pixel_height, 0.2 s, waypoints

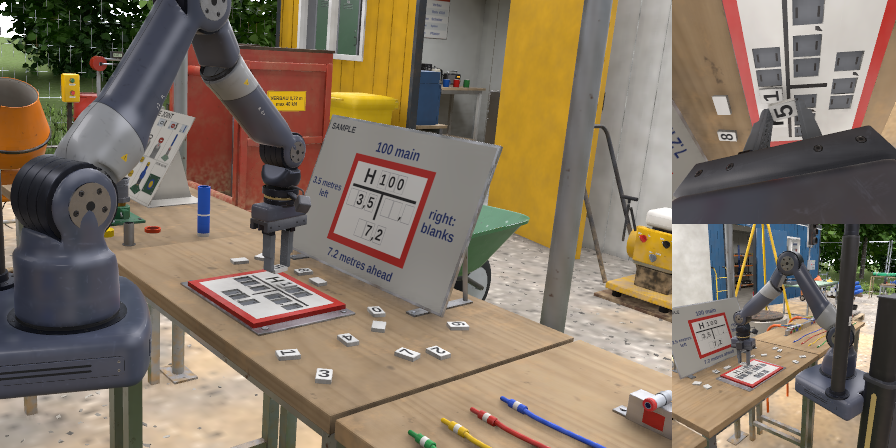R -89 423 1359, 0 100 0, -63 0 -77, 35. Base. Camera 486, 1 24 97, 100 -6 0

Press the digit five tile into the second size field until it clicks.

R292266060499522499466 B500500500
